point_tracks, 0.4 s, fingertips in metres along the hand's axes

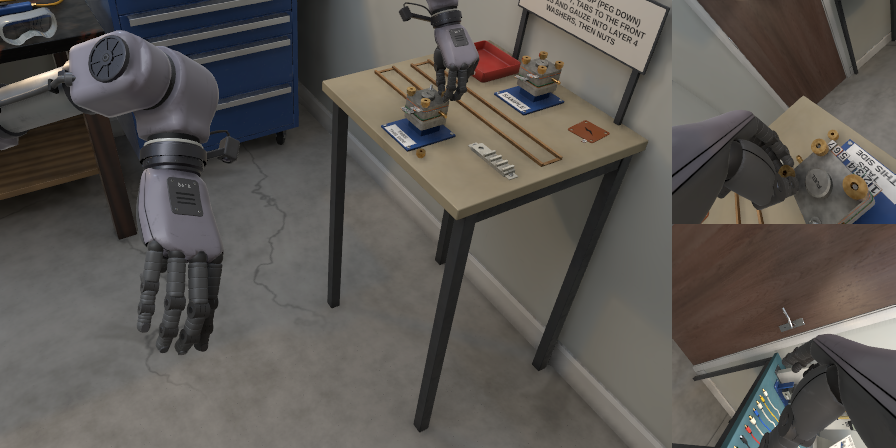R -172 85 660, -38 87 31, 56 48 -67, 96, tips 15 -12 123, 26 105 124, 5 106 125, -16 106 122, -40 102 103. L 236 -283 1375, -2 74 67, -38 -63 68, 11, tips 16 -34 124, 22 -60 125, 5 -60 125, -12 -43 56, -28 -40 50. Base. Camera 797, 3 -75 -66
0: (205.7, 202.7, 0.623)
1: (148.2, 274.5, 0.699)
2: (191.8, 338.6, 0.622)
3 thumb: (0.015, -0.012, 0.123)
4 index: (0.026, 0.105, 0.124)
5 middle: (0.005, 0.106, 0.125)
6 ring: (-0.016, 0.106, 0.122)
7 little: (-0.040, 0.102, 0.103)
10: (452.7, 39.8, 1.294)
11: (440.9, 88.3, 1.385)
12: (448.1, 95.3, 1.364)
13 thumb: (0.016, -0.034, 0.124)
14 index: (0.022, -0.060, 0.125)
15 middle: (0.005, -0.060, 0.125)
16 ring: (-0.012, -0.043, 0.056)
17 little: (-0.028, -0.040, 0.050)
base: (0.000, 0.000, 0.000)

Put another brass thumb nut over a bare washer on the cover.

0: (205.9, 202.6, 0.623)
1: (148.3, 274.4, 0.699)
2: (192.0, 338.6, 0.621)
10: (453.1, 39.4, 1.296)
11: (446.5, 89.5, 1.382)
12: (443.2, 93.6, 1.369)
13 thumb: (0.015, -0.049, 0.119)
14 index: (0.021, -0.053, 0.123)
15 middle: (0.005, -0.053, 0.121)
16 ring: (-0.012, -0.042, 0.056)
17 little: (-0.027, -0.039, 0.051)
